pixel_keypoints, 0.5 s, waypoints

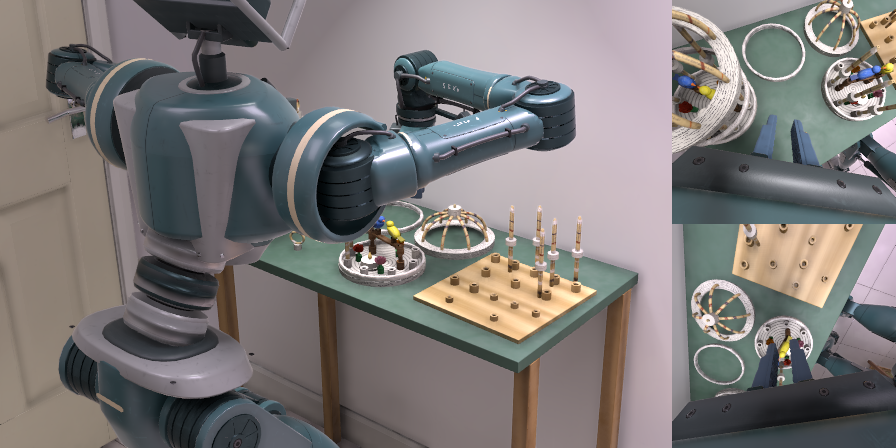R 140 -62 1815, 4 91 41, -22 41 -89, 17. L -75 -73 1997, 57 71 42, 16 40 -90, 21. Base. Camera 864, -4 -91 -41

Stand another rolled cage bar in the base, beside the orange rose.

R676359491674452492673465492 L422371500 B500500500
